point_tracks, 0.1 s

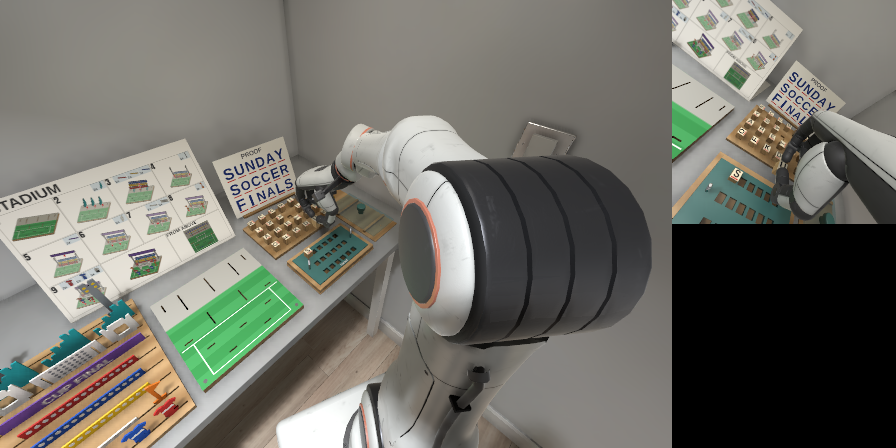R -53 -13 790, 0 71 70, -70 -50 50, 2, tips 25 49 155, 26 83 156, 9 62 90, -14 59 81, -31 59 73. Camera 637, 0 -72 -70
0: (313.7, 182.8, 0.706)
1: (318.4, 220.3, 0.785)
2: (313.1, 216.3, 0.796)
3: (0.025, 0.049, 0.155)
4: (0.026, 0.083, 0.156)
5: (0.009, 0.062, 0.090)
6: (-0.014, 0.059, 0.081)
7: (-0.031, 0.059, 0.073)

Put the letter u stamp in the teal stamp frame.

0: (314.8, 197.1, 0.681)
1: (319.6, 234.5, 0.759)
2: (314.5, 230.6, 0.769)
3: (0.025, 0.054, 0.152)
4: (0.026, 0.078, 0.154)
5: (0.009, 0.063, 0.089)
6: (-0.015, 0.060, 0.080)
7: (-0.030, 0.059, 0.073)
